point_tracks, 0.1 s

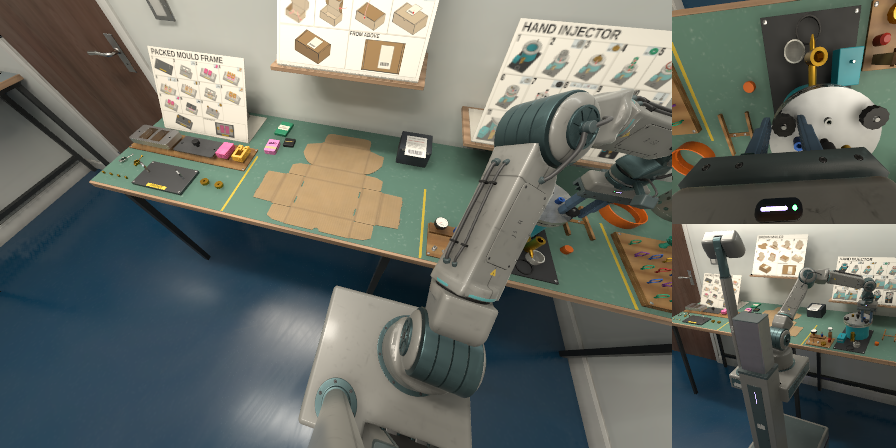R 653 -36 616, 0 53 85, -96 -23 15, 37. Base. Camera 635, 0 -53 -85
0: (619.0, 179.6, 0.515)
1: (583.9, 212.2, 0.612)
2: (560.7, 207.6, 0.621)
base: (0.000, 0.000, 0.000)

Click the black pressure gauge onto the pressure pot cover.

0: (620.3, 178.7, 0.512)
1: (586.5, 212.0, 0.609)
2: (560.0, 206.7, 0.619)
